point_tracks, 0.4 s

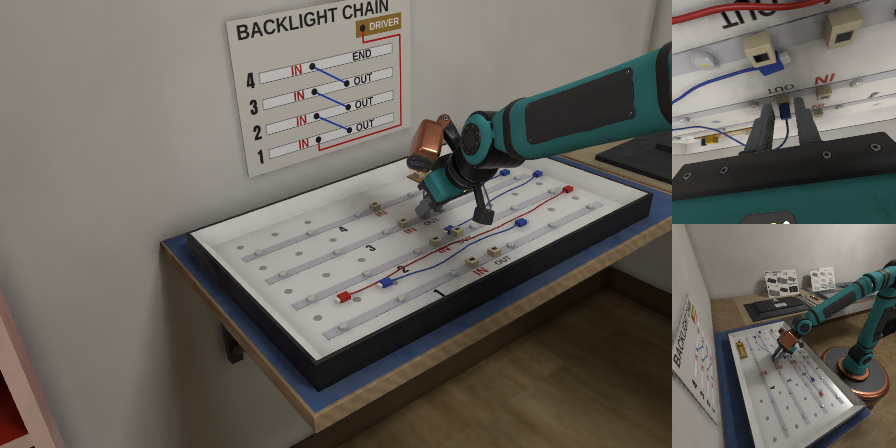R 169 -30 1083, -31 43 85, -83 32 -47, 25. Camera 554, -7 -87 -48
0: (460.7, 173.3, 0.981)
1: (437.6, 202.5, 1.093)
2: (418.7, 210.2, 1.072)

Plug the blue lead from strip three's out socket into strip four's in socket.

0: (465.2, 167.3, 0.969)
1: (440.5, 198.2, 1.080)
2: (423.4, 205.1, 1.061)
